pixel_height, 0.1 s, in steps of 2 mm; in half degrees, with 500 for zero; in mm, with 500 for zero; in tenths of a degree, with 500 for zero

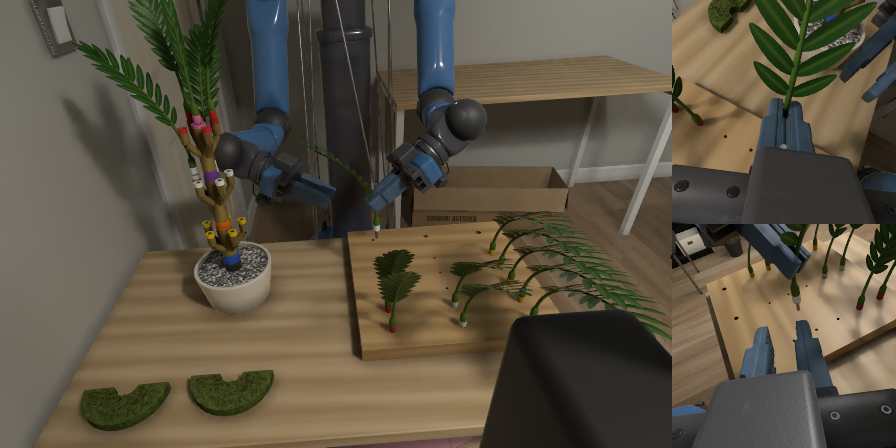R -42 391 701, 89 35 -29, -31 1 -95, 22. L 50 380 651, -77 55 -33, -38 1 92, 4. Base. Camera 1264, -3 55 84, 100 6 0

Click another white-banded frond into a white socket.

R325196436 L364196444501519500496 B500500500
